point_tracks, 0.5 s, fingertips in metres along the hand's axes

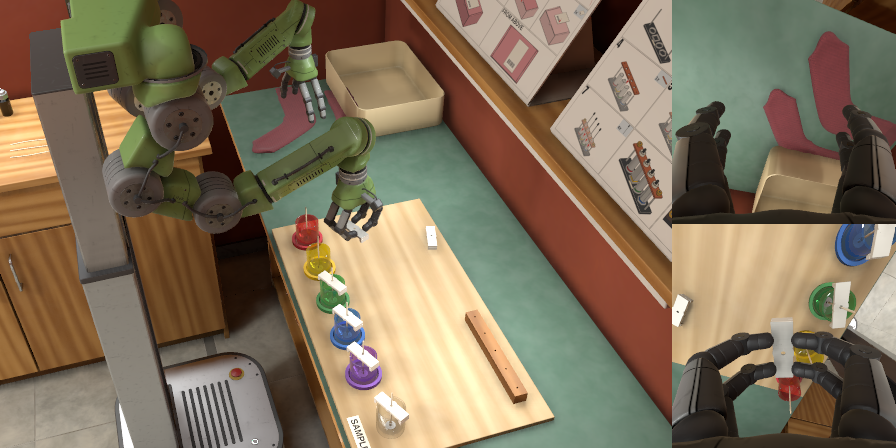R 40 15 1747, 3 76 65, -78 42 -46, 17, tips 19 -17 130, 18 15 130, -18 16 130, -18 -17 131. L -90 -327 2128, 2 76 65, -54 -54 65, 126, tips 18 74 147, 18 -74 146, -18 -74 147, -18 74 147. Base. Camera 1301, -2 -76 -65
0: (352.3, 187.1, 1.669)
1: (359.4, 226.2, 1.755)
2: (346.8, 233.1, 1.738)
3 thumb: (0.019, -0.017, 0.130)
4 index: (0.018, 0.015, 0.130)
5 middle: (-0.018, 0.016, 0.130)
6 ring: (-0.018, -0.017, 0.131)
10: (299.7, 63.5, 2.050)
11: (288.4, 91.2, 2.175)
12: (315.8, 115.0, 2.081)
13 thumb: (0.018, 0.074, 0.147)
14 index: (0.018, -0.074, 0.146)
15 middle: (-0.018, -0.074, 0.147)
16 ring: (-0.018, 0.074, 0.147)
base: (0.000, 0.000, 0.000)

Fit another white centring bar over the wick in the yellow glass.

0: (312.0, 178.9, 1.692)
1: (317.5, 218.9, 1.776)
2: (310.1, 223.2, 1.765)
3 thumb: (0.019, -0.013, 0.127)
4 index: (0.018, 0.008, 0.126)
5 middle: (-0.018, 0.006, 0.126)
6 ring: (-0.018, -0.006, 0.125)
10: (299.7, 63.5, 2.050)
11: (288.5, 91.2, 2.175)
12: (315.8, 115.0, 2.081)
